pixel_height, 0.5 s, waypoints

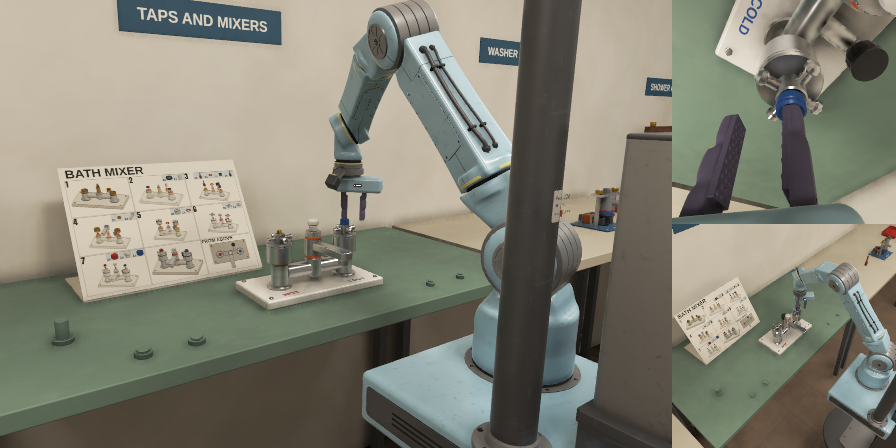R 28 233 1189, -1 100 1, -99 -1 16, 29. Base. Camera 397, 0 21 98, 100 -1 0

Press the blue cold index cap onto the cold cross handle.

R339211168499500499500 B500500500
